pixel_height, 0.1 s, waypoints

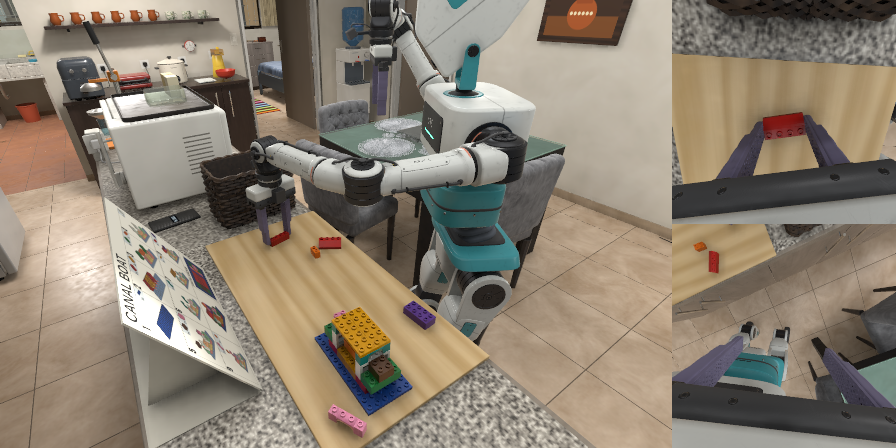R 121 268 1115, 0 100 0, -2 0 100, 128. L -188 571 878, 0 100 0, 72 1 70, 63. Base. Camera 601, -2 52 85, 100 3 0

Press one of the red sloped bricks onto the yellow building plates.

R378104333 L279230071501486500490 B499500500
